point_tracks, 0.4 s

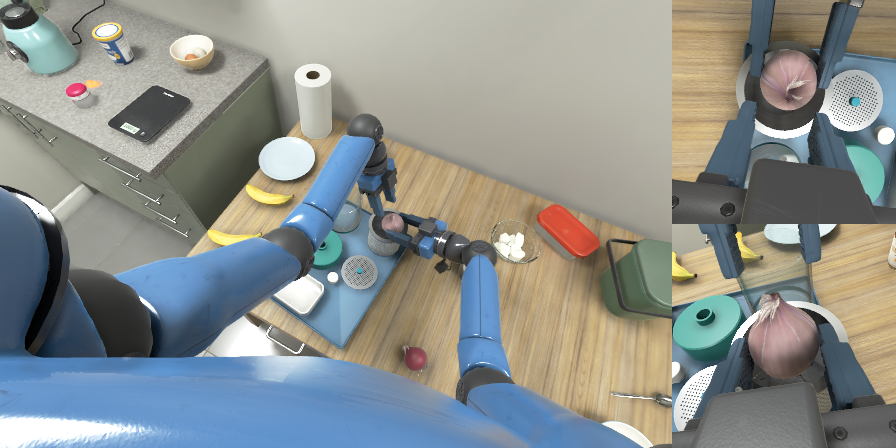R 167 6 891, -73 -31 61, 62 -68 39, 56. L 127 -51 860, 29 66 69, -62 68 -39, 45. Base. Camera 917, 0 -49 -87
0: (437.1, 240.2, 0.818)
1: (388.7, 234.9, 0.876)
2: (403.9, 215.7, 0.906)
10: (373.9, 167.9, 0.777)
11: (376.5, 211.8, 0.848)
12: (390.4, 195.4, 0.873)
base: (0.000, 0.000, 0.000)

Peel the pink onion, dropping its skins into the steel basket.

0: (437.1, 240.2, 0.818)
1: (392.8, 229.6, 0.884)
2: (400.0, 220.6, 0.898)
10: (373.9, 169.0, 0.779)
11: (376.6, 212.6, 0.850)
12: (390.4, 196.2, 0.875)
